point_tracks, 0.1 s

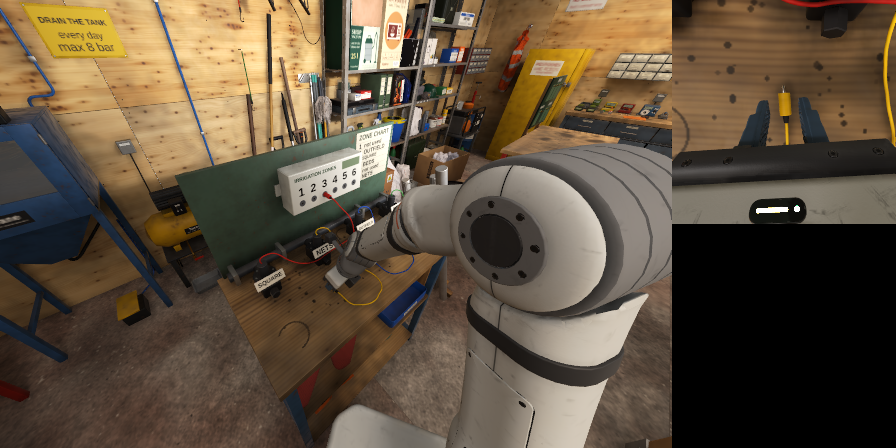R -7 179 684, -31 55 78, 68 -45 58, 32. Base. Head 18 38. Camera 1482, 0 -79 -61
0: (346.4, 266.0, 0.590)
1: (327.0, 286.7, 0.669)
2: (338.5, 276.6, 0.699)
base: (0.000, 0.000, 0.000)
head: (0.311, 0.659)

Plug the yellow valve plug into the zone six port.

0: (345.5, 270.6, 0.604)
1: (326.5, 290.3, 0.683)
2: (337.9, 280.2, 0.712)
